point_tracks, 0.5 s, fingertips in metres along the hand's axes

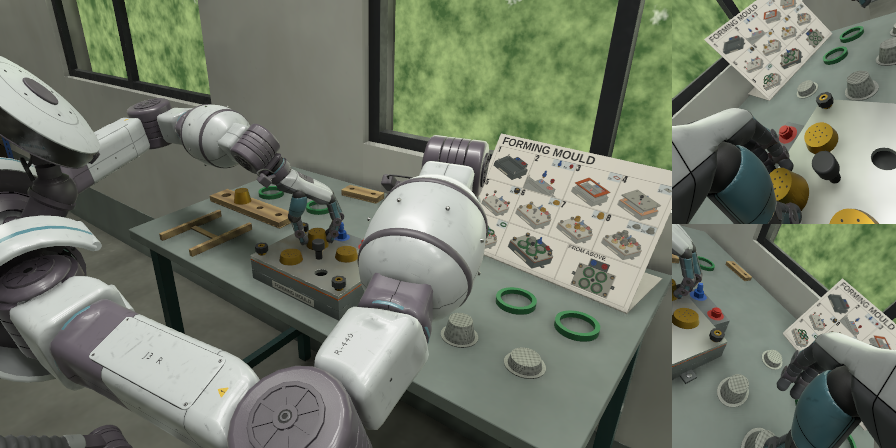R 201 63 949, 3 90 44, 36 -42 83, 60, tips 21 18 153, 34 98 155, 9 99 155. L -46 26 1229, 5 90 44, -96 16 -21, 39, tips 21 -28 153, 34 -88 154, 9 -88 155. Base. Camera 1511, -3 -90 -44
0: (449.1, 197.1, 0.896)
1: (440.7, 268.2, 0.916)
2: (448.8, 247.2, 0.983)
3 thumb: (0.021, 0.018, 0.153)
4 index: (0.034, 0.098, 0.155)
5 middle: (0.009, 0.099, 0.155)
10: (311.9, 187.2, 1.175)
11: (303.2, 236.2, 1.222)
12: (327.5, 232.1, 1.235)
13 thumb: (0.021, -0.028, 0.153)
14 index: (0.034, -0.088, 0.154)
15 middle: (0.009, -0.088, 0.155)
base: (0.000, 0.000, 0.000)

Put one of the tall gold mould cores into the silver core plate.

0: (516.4, 238.1, 0.849)
1: (505.9, 312.7, 0.868)
2: (509.9, 286.2, 0.938)
3 thumb: (0.021, 0.016, 0.153)
4 index: (0.034, 0.100, 0.155)
5 middle: (0.009, 0.100, 0.155)
10: (311.8, 183.0, 1.171)
11: (301.5, 232.6, 1.217)
12: (329.0, 228.1, 1.231)
13 thumb: (0.021, -0.024, 0.153)
14 index: (0.034, -0.092, 0.154)
15 middle: (0.009, -0.093, 0.155)
